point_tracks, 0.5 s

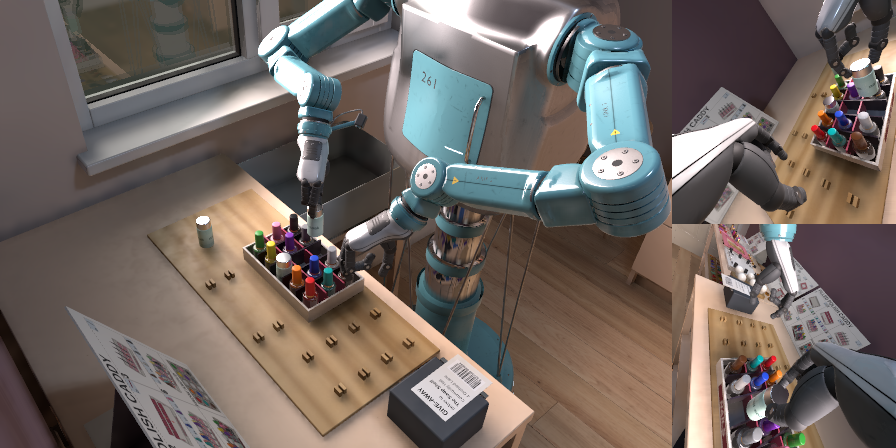R -42 -34 1219, -2 79 61, -19 60 -78, 14, tips 15 26 124, 15 66 126, 7 44 64. L 52 85 1081, -2 76 64, 98 -11 15, 29, tips 15 -16 125, 15 -77 126, 6 -43 74. Base. Camera 922, 1 -76 -64
0: (314.1, 153.7, 1.145)
1: (315.8, 200.7, 1.232)
2: (312.0, 210.7, 1.205)
3: (0.015, 0.026, 0.124)
4: (0.015, 0.066, 0.126)
5: (0.007, 0.044, 0.064)
10: (368.1, 218.9, 1.004)
11: (378.1, 269.7, 1.085)
12: (351.1, 273.0, 1.077)
13: (0.015, -0.016, 0.125)
14: (0.015, -0.077, 0.126)
15: (0.006, -0.043, 0.074)
base: (0.000, 0.000, 0.000)

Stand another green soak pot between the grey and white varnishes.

0: (317.1, 170.2, 1.161)
1: (318.1, 217.6, 1.242)
2: (316.0, 223.5, 1.227)
3: (0.016, 0.035, 0.122)
4: (0.016, 0.058, 0.124)
5: (0.007, 0.045, 0.062)
10: (367.7, 218.9, 1.004)
11: (377.8, 269.7, 1.085)
12: (350.7, 273.0, 1.078)
15: (0.006, -0.043, 0.073)
